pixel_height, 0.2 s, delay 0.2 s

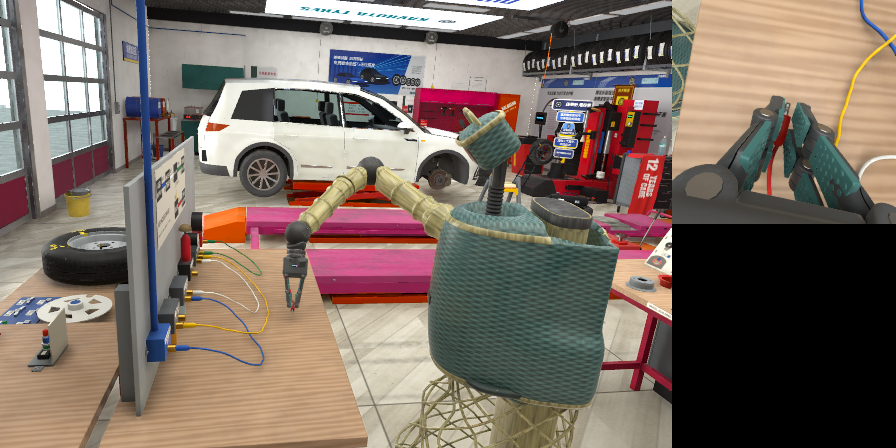R -103 665 1456, 0 89 -45, -100 -1 -2, 12. Base. Camera 725, 2 26 97, 100 -6 0

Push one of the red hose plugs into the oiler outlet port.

R279298092500536499488
